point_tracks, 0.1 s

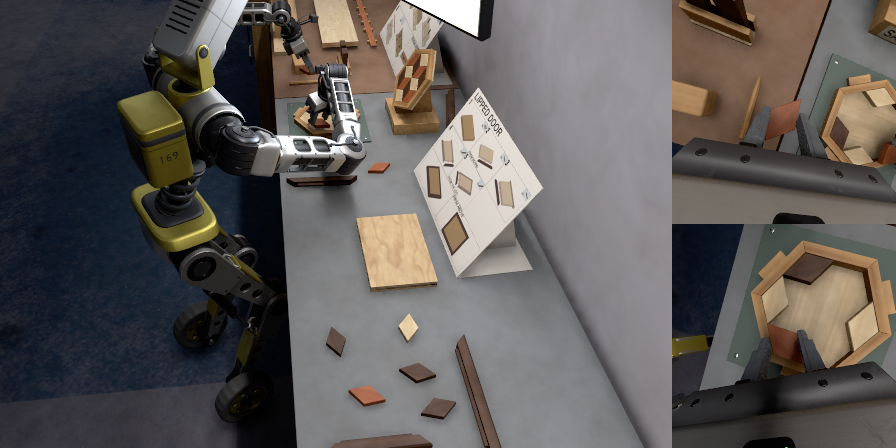R -53 -328 1810, -25 43 87, 81 -40 43, 37. L -86 -530 1955, 40 59 70, 24 67 -70, 37. Base. Camera 1897, 0 -73 -69
0: (326.9, 93.4, 1.706)
1: (310.2, 120.3, 1.798)
2: (325.4, 114.3, 1.823)
10: (293.1, 35.8, 1.871)
11: (311.0, 69.1, 1.934)
12: (307.4, 61.0, 1.975)
base: (0.000, 0.000, 0.000)

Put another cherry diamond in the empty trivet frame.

0: (327.1, 94.2, 1.709)
1: (311.1, 121.1, 1.802)
2: (324.6, 115.7, 1.824)
10: (293.0, 35.8, 1.871)
11: (310.8, 68.7, 1.936)
12: (307.6, 61.4, 1.973)
